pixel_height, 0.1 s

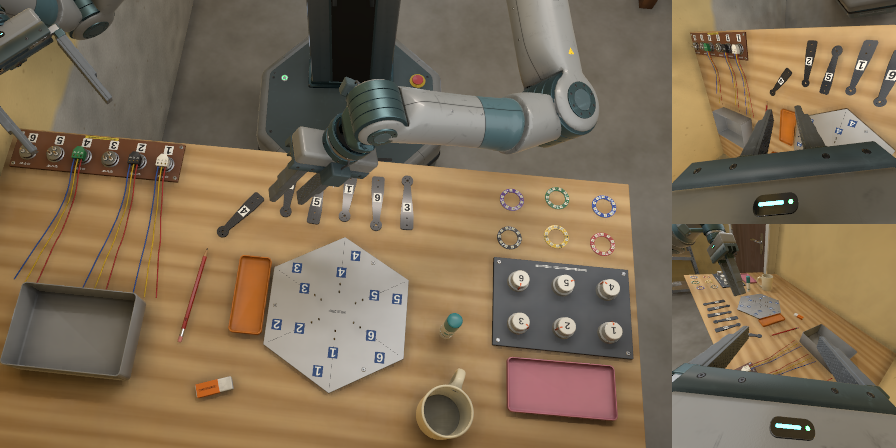R -423 874 510, 61 41 -68, -73 -5 -68, 128. L -80 958 420, -51 86 -8, 85 52 11, 40. Camera 1108, 0 93 36, 100 0 0

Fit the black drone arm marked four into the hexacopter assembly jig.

R067119234500500500500 L273196134490517490500
